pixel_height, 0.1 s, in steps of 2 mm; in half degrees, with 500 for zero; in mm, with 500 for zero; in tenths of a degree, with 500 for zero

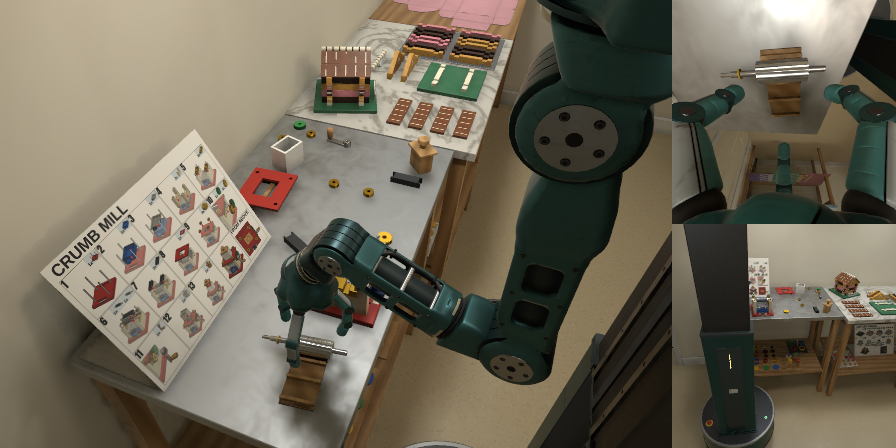R -52 738 499, -4 99 -15, 68 -8 -73, 102, tips 0 -59 152, 52 30 152, -51 29 152. Base. Camera 1700, 0 69 72, 100 0 0

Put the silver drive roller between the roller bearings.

R307337475501494500501t500500500i500500500m500500500 B500500500
